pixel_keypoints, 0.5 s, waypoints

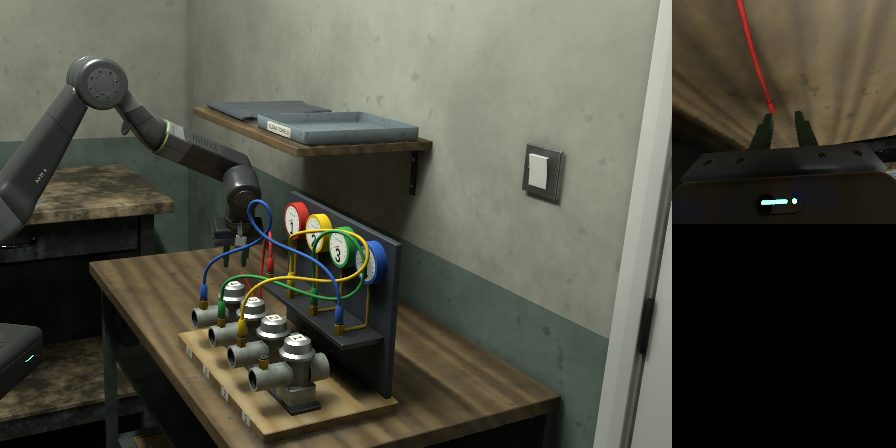R -240 87 1870, -16 73 66, -97 3 -26, 31. Base. Camera 648, 5 -96 -27

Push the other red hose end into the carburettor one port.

R410501504418555504397556505 B500500500
